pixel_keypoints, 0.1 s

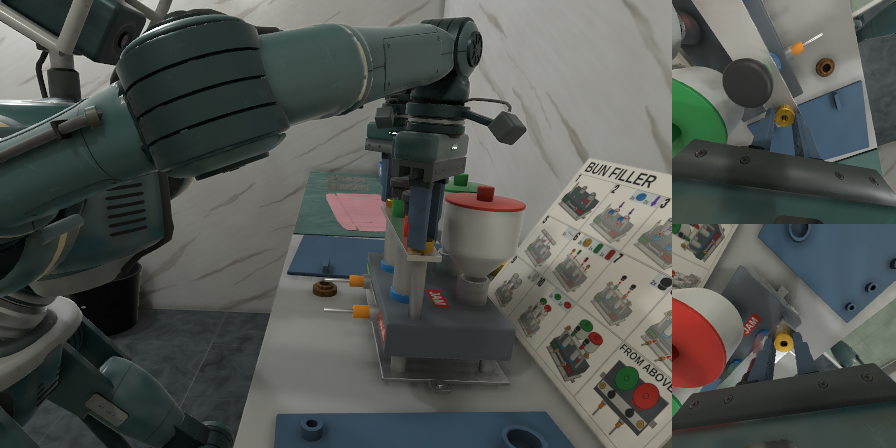R 104 14 529, -6 96 26, -55 18 -82, 25. L 102 -47 754, -5 96 28, -76 -22 61, 25. Base. Camera 330, 5 -96 -26

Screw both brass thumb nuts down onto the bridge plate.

R597364498599514479572519514 L563351500551454505561462495 B500500500
